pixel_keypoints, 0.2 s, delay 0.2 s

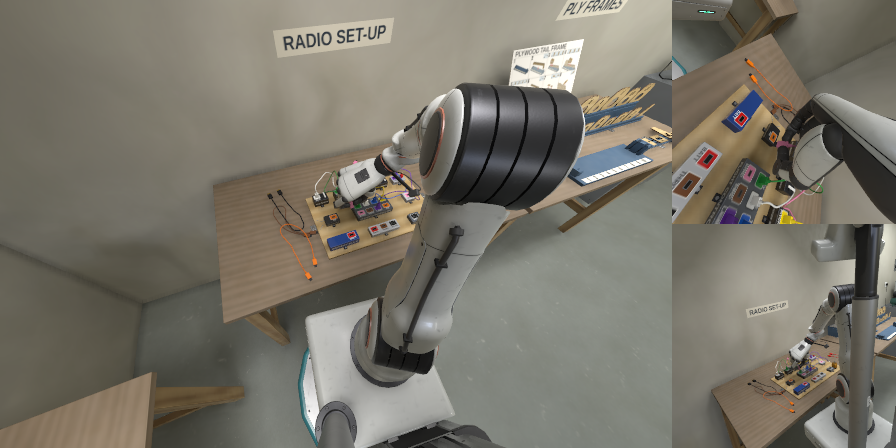R 52 -71 804, -10 30 95, -94 29 -19, 0, tips 25 53 154, 26 82 155, 9 63 89, -14 61 80, -31 59 72. Base. Camera 715, 0 -58 -81

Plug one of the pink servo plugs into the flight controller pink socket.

R532458525524465527519467527t502521488i504481489m500500500r500500500l500500500
